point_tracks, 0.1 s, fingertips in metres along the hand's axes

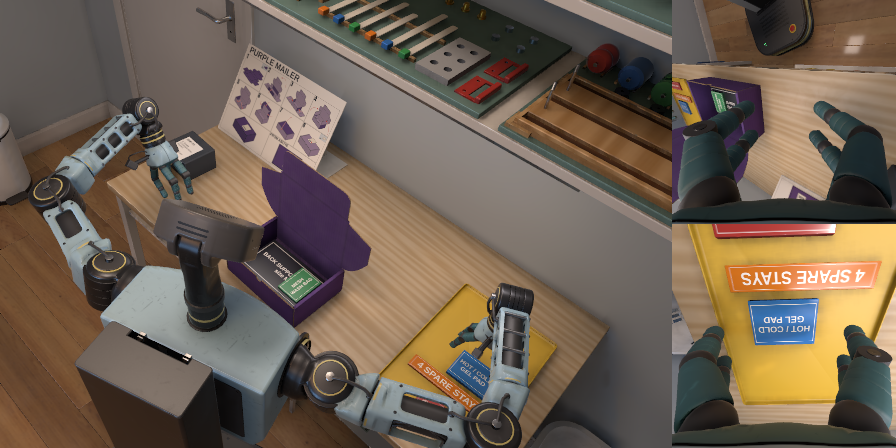R 339 308 1340, -9 68 73, -73 -54 42, 112, tips 19 -70 129, 19 70 129, -19 70 129, -19 -70 129. L -415 -85 1520, 29 87 41, -66 -13 74, 61, tips 19 39 131, 19 -38 131, -19 -38 131, -19 38 131. Base. Camera 2031, 8 -68 -73
0: (497.5, 328.3, 1.253)
1: (507.0, 375.6, 1.312)
2: (458.9, 339.1, 1.368)
3 thumb: (0.019, -0.070, 0.129)
4 index: (0.019, 0.070, 0.129)
5 middle: (-0.019, 0.070, 0.129)
6 ring: (-0.019, -0.070, 0.129)
10: (156.4, 147.9, 1.471)
11: (168.6, 188.9, 1.550)
12: (182.6, 191.6, 1.490)
13 thumb: (0.019, 0.039, 0.131)
14 index: (0.019, -0.038, 0.131)
15 middle: (-0.019, -0.038, 0.131)
16 ring: (-0.019, 0.038, 0.131)
base: (0.000, 0.000, 0.000)

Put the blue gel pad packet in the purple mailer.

0: (496.3, 330.3, 1.260)
1: (506.0, 377.2, 1.320)
2: (458.1, 341.1, 1.375)
6 ring: (-0.019, -0.070, 0.130)
10: (156.5, 147.9, 1.471)
11: (168.7, 188.9, 1.550)
12: (182.8, 191.6, 1.490)
16 ring: (-0.019, 0.037, 0.131)
